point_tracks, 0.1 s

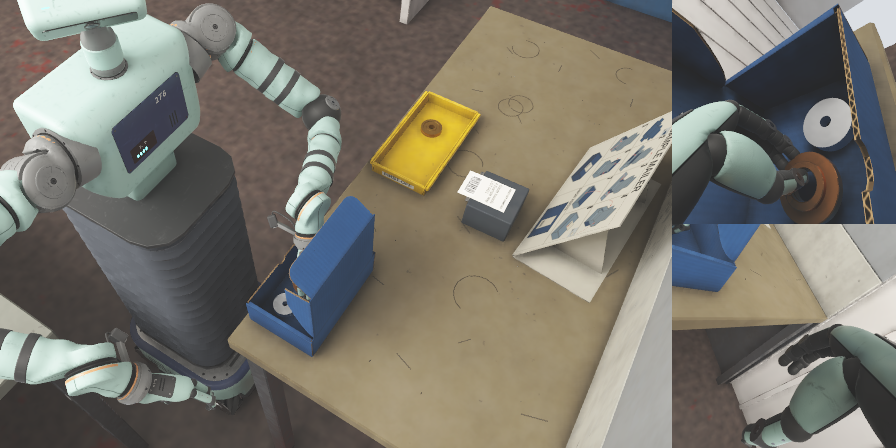R -257 307 1025, 7 57 82, 100 0 -8, 62, tips 13 2 105, 18 76 106, 4 77 105. L -65 140 1269, -1 54 84, -3 -84 54, 8, tips 14 -29 104, 18 -51 105, 4 -50 104. Base. Camera 2063, 0 -56 -83
0: (166.4, 374.7, 0.927)
1: (164.4, 398.8, 1.028)
2: (210.2, 400.0, 1.022)
3: (0.013, 0.002, 0.105)
4: (0.018, 0.076, 0.106)
5: (0.004, 0.077, 0.105)
10: (302.5, 260.7, 1.169)
11: (304.7, 282.1, 1.277)
12: (304.8, 293.9, 1.262)
13: (0.014, -0.029, 0.104)
14: (0.018, -0.051, 0.105)
15: (0.004, -0.050, 0.104)
base: (0.000, 0.000, 0.000)

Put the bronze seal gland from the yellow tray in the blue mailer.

0: (166.1, 374.8, 0.927)
1: (164.2, 398.9, 1.028)
2: (210.0, 400.1, 1.022)
4: (0.017, 0.076, 0.105)
10: (302.8, 264.6, 1.182)
11: (305.2, 287.2, 1.288)
12: (305.2, 295.5, 1.277)
13: (0.015, -0.042, 0.099)
14: (0.017, -0.042, 0.102)
15: (0.004, -0.046, 0.103)
